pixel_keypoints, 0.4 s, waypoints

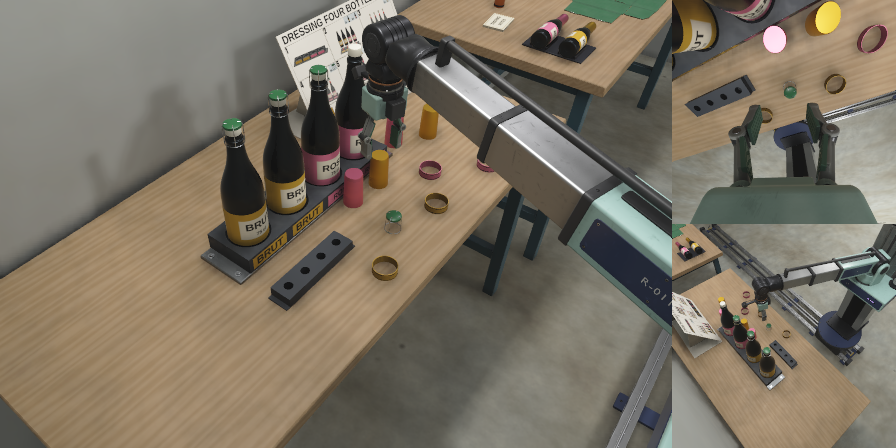R 90 -157 1167, 0 71 70, 86 -36 37, 58. Camera 911, 0 -71 -70

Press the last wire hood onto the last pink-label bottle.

R561399561541472562574459552
